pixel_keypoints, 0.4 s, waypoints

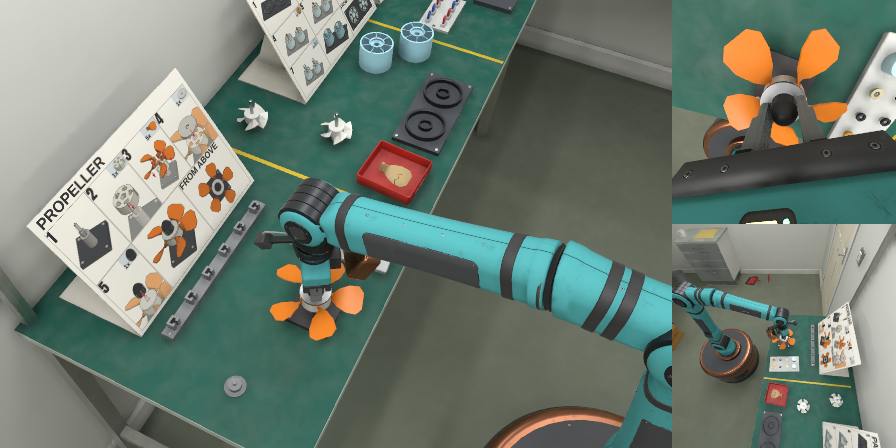R -38 112 1179, -1 58 81, -10 -81 58, 31. Camera 1920, 2 -58 -81

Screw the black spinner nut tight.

R477537500480615496477567504
